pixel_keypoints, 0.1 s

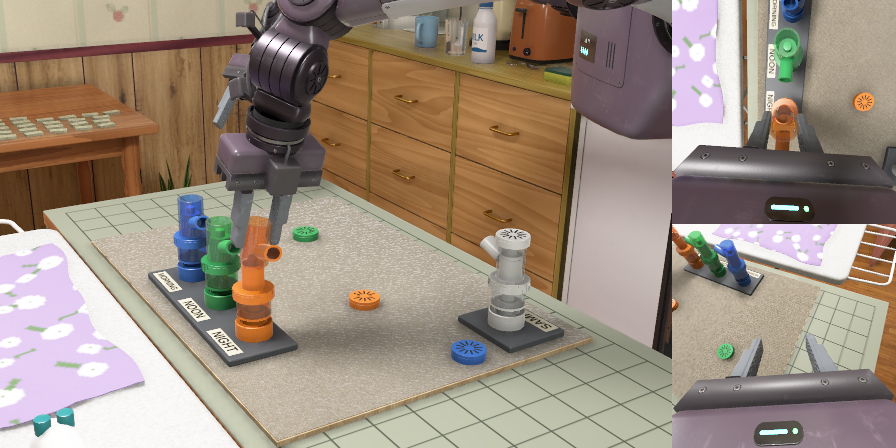R -164 -167 1444, -37 87 -33, -86 -18 48, 58. L -92 11 1014, -21 84 49, 87 -7 49, 33. Base. Camera 1371, 1 -94 -35

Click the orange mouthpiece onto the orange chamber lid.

R429260501420352500382343500 L436380502435515499402519504 B500500500
